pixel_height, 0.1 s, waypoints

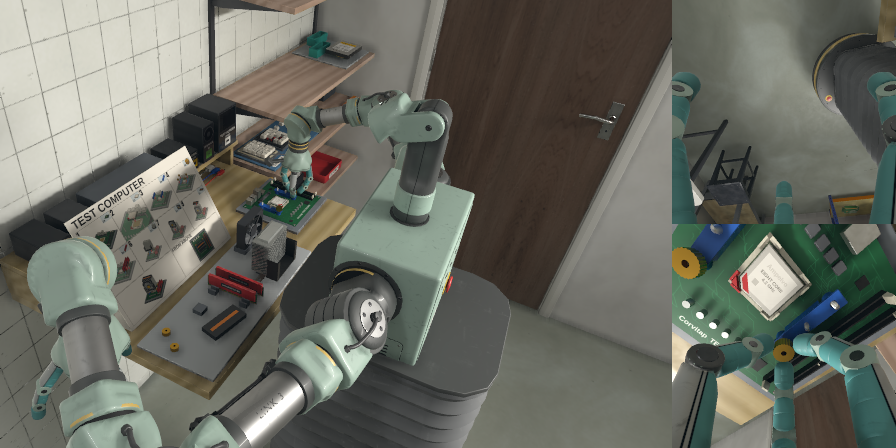R -17 958 1418, 0 100 0, 11 0 99, 21, tips 0 -19 147, 15 9 147, -16 9 147. L -255 704 473, 0 100 0, 9 0 100, 142, tips 0 82 147, 71 -41 147, -71 -41 147. Base. Camera 1011, 7 60 79, 99 -12 0

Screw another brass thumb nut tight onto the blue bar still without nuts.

R293190052500417500499t500500500i500500500m500500500 L101392307501501500500 B500500500
